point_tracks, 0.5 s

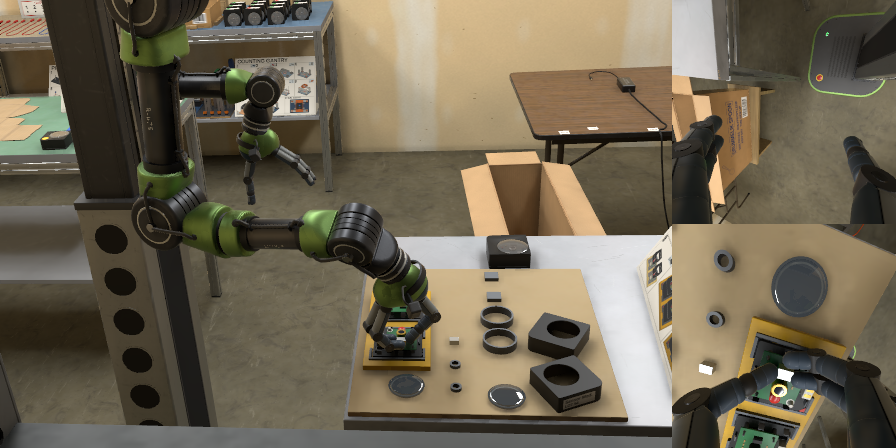R 111 202 1347, 6 89 45, -95 19 -24, 8, tips 0 -14 129, 12 8 130, -12 13 131. L -124 -80 1803, 39 84 38, -91 31 27, 126, tips 0 75 145, 12 -74 147, -12 -74 147. Base. Camera 1762, -6 -89 -45
0: (399.5, 282.0, 1.293)
1: (409.1, 341.8, 1.350)
2: (393.6, 345.5, 1.343)
3: (0.000, -0.014, 0.129)
4: (0.012, 0.008, 0.130)
5: (-0.012, 0.013, 0.131)
10: (256.3, 140.1, 1.758)
11: (250.6, 197.5, 1.823)
12: (308.9, 176.7, 1.783)
13: (0.000, 0.075, 0.145)
14: (0.012, -0.074, 0.147)
15: (-0.012, -0.074, 0.147)
base: (0.000, 0.000, 0.000)

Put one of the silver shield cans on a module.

0: (399.5, 282.0, 1.293)
1: (410.6, 341.4, 1.351)
2: (392.1, 345.9, 1.343)
3: (0.000, -0.018, 0.130)
4: (0.012, 0.011, 0.130)
5: (-0.012, 0.017, 0.131)
10: (256.2, 140.1, 1.758)
11: (250.5, 197.5, 1.823)
12: (308.9, 176.7, 1.783)
